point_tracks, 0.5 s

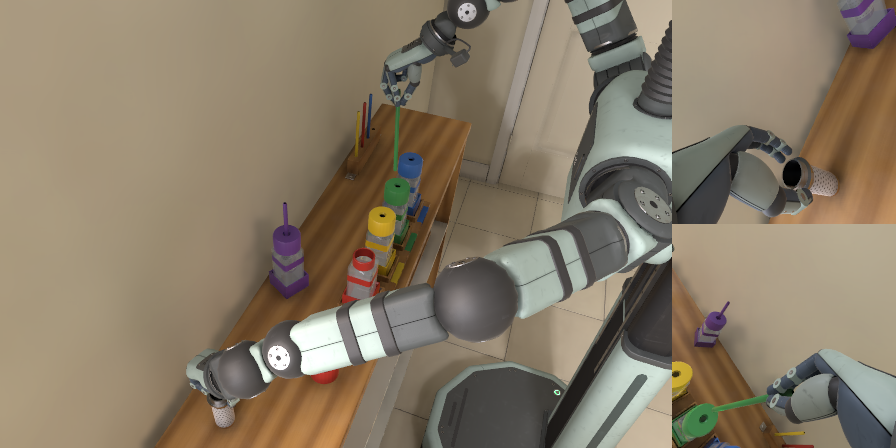R 118 -232 1027, -2 75 66, -98 -15 14, 0, tips 13 33 104, 19 41 105, 6 47 106, -9 35 51. L -182 259 861, -3 74 68, 74 47 -48, 43, tips 13 -12 104, 20 -67 105, 5 -67 105, -8 -34 56. Base. Camera 875, 2 -73 -68
0: (404.8, 35.7, 0.948)
1: (403.6, 99.2, 1.026)
2: (392.9, 97.9, 1.028)
3: (0.013, 0.033, 0.104)
4: (0.019, 0.041, 0.105)
5: (0.006, 0.047, 0.106)
6: (-0.009, 0.035, 0.051)
10: (209.4, 343.8, 0.780)
11: (231.8, 401.7, 0.846)
12: (205.9, 376.9, 0.876)
13: (0.013, -0.012, 0.104)
14: (0.020, -0.067, 0.105)
15: (0.005, -0.067, 0.105)
16: (-0.008, -0.034, 0.056)
base: (0.000, 0.000, 0.000)

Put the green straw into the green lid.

0: (414.7, 54.3, 0.938)
1: (410.1, 112.9, 1.026)
2: (399.4, 111.1, 1.028)
3: (0.012, 0.036, 0.103)
4: (0.020, 0.045, 0.105)
5: (0.005, 0.044, 0.105)
10: (209.4, 343.9, 0.780)
11: (231.9, 401.8, 0.846)
12: (206.0, 377.0, 0.876)
